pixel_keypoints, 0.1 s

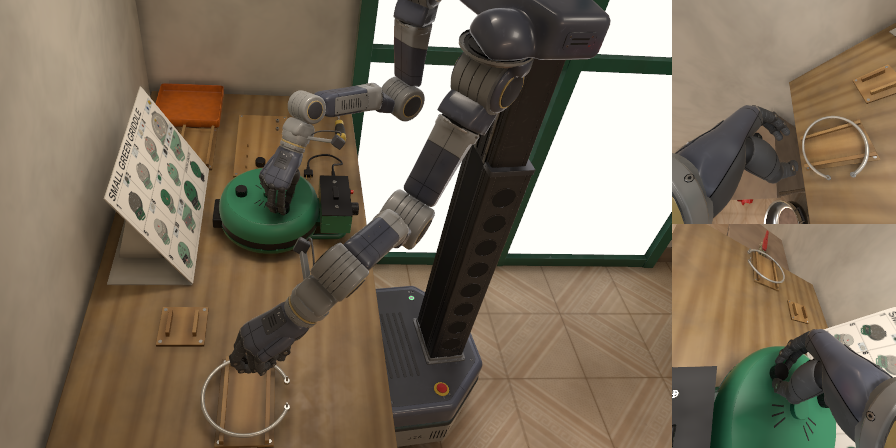R -125 -46 1434, -8 71 70, -47 59 -66, 20, tips 15 28 124, 24 63 126, 6 62 125, -10 42 57, -22 41 51. L -122 230 1027, -8 72 69, 94 -17 28, 42, tips 15 -18 124, 23 -75 126, 6 -75 125, -10 -40 66, -21 -39 60. Base. Camera 1092, 8 -72 -69

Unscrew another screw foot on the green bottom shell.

R448411500448465497447475503t501513496i498490497m500492497r499501499l500501500 L427634500447692501409705500t500500500i500500500m500500500r500500500l500500499 B500500500
